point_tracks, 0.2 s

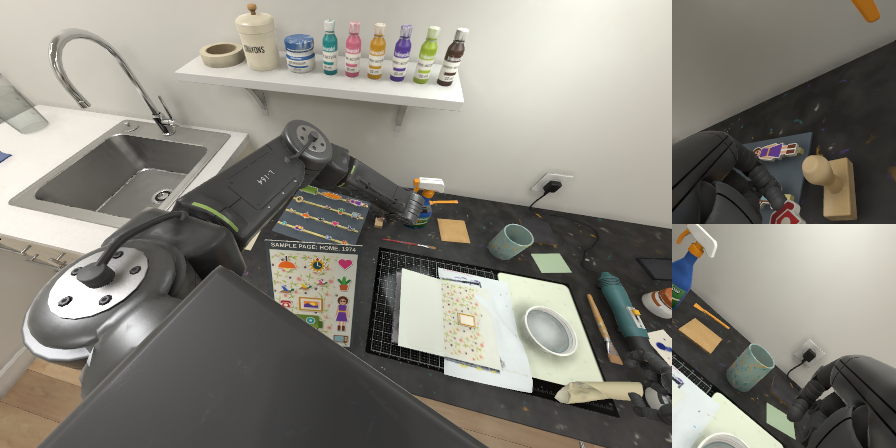R 493 261 379, 7 32 94, 24 -93 30, 22, tips 14 15 90, 14 63 92, 6 37 62, -8 34 55, -18 33 50. L 154 -15 751, 1 58 82, 35 76 -54, 7, tips 15 -25 90, 15 -51 91, 5 -38 53, -9 -36 47, -18 -35 43. Base. Head 31 54. Camera 695, 0 -58 -82
0: (743.6, 411.1, 0.265)
1: (628.5, 391.9, 0.373)
2: (624.8, 363.8, 0.385)
3: (0.014, 0.015, 0.090)
4: (0.014, 0.063, 0.092)
5: (0.006, 0.037, 0.062)
6: (-0.008, 0.034, 0.055)
7: (-0.018, 0.033, 0.050)
10: (387.4, 194.2, 0.653)
11: (382.8, 221.7, 0.743)
12: (379.1, 215.6, 0.758)
13: (0.015, -0.025, 0.090)
14: (0.015, -0.051, 0.091)
15: (0.005, -0.038, 0.053)
16: (-0.009, -0.036, 0.047)
17: (-0.018, -0.035, 0.043)
base: (0.000, 0.000, 0.000)
head: (0.549, 0.950)

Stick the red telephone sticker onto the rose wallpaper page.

0: (745.1, 413.0, 0.264)
1: (629.1, 393.2, 0.371)
2: (625.5, 364.7, 0.384)
10: (387.5, 194.3, 0.651)
11: (382.3, 221.0, 0.744)
12: (379.6, 216.5, 0.755)
13: (0.015, -0.030, 0.088)
14: (0.016, -0.044, 0.088)
17: (-0.018, -0.034, 0.043)
base: (-0.015, 0.000, -0.056)
head: (0.548, 0.949)
